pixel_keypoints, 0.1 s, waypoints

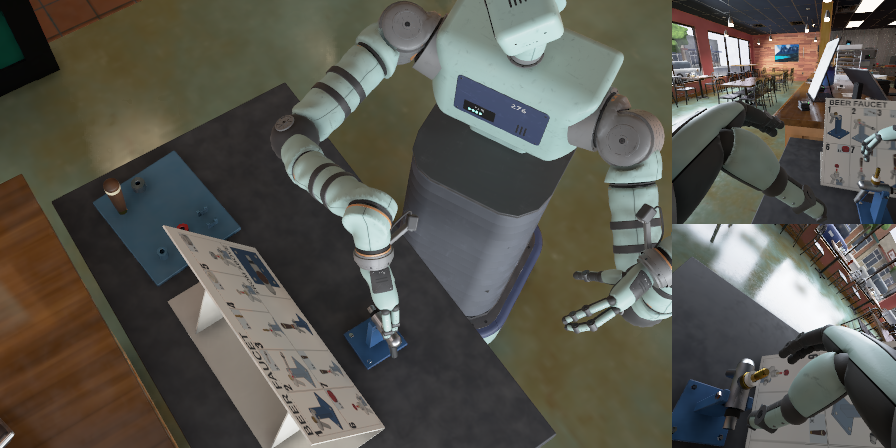R 82 149 1427, -3 47 88, 21 87 -45, 67, tips 13 0 105, 20 78 105, 5 81 105. L 374 116 1289, -78 18 59, 34 -68 65, 81, tips 13 10 103, 18 -89 104, 3 -89 105. Base. Camera 1522, 2 -46 -89

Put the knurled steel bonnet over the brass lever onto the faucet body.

R526538509520560504523607512t500511500i500489500m500485500 L812592500739573500730644500 B499499500
